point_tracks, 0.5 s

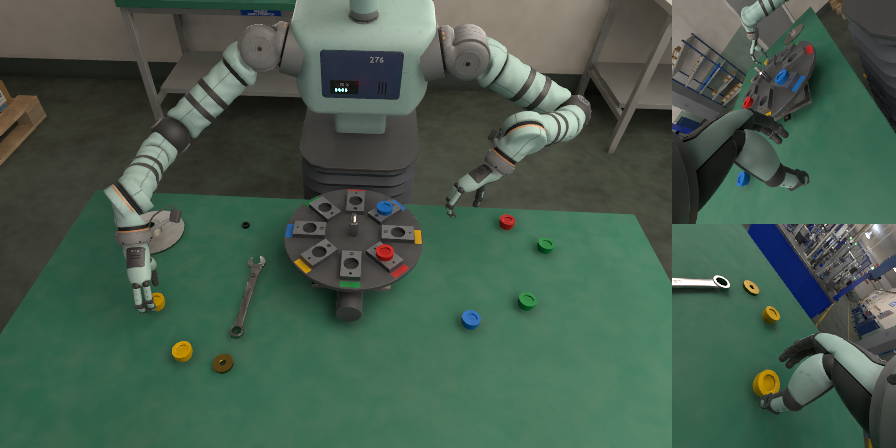R -373 143 965, 0 71 70, 11 70 -71, 51, tips 12 7 104, 18 71 105, 3 71 105. L 285 -38 1059, 0 71 70, 92 -28 29, 52, tips 12 -7 104, 17 -71 105, 3 -71 105. Base. Camera 822, -1 -71 -70
0: (133.9, 254.3, 0.880)
1: (154.6, 279.7, 0.990)
2: (148.8, 307.8, 0.940)
3: (0.012, 0.007, 0.104)
4: (0.018, 0.071, 0.105)
5: (0.003, 0.071, 0.105)
10: (473.8, 163.1, 0.975)
11: (476.0, 201.7, 1.069)
12: (449.0, 210.4, 1.049)
13: (0.012, -0.007, 0.104)
14: (0.017, -0.071, 0.105)
15: (0.003, -0.071, 0.105)
base: (0.000, 0.000, 0.000)

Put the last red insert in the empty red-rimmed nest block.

0: (133.9, 254.1, 0.880)
1: (154.6, 279.5, 0.990)
2: (148.8, 307.8, 0.939)
3: (0.012, 0.006, 0.104)
10: (516.0, 168.1, 1.026)
11: (513.0, 202.7, 1.125)
12: (492.0, 214.7, 1.096)
13: (0.012, -0.007, 0.105)
14: (0.017, -0.072, 0.105)
15: (0.003, -0.072, 0.105)
